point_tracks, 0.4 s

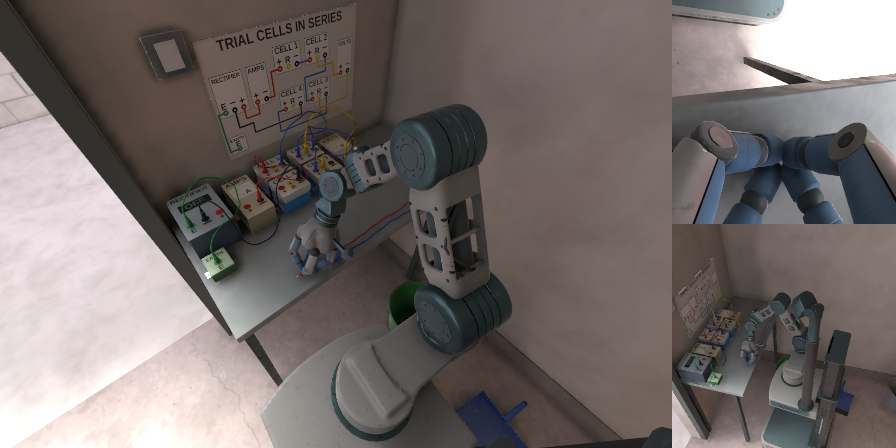R -79 117 779, -34 79 52, -94 -31 -15, 3, tips 0 -12 156, 10 0 155, 0 10 154, -14 0 156. Base. Head -34 50. Camera 696, 0 -64 -77
0: (319.3, 232.2, 0.717)
1: (309.5, 267.9, 0.781)
2: (301.3, 265.5, 0.778)
3: (0.000, -0.012, 0.156)
4: (0.010, 0.000, 0.155)
5: (0.000, 0.010, 0.154)
6: (-0.014, 0.000, 0.156)
base: (0.000, 0.000, 0.000)
head: (-0.592, 0.873)

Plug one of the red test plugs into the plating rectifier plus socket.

0: (319.2, 230.8, 0.714)
1: (308.9, 266.7, 0.777)
2: (301.7, 264.6, 0.774)
3: (0.000, -0.001, 0.150)
4: (-0.005, 0.000, 0.146)
5: (0.000, -0.004, 0.146)
6: (0.004, 0.000, 0.146)
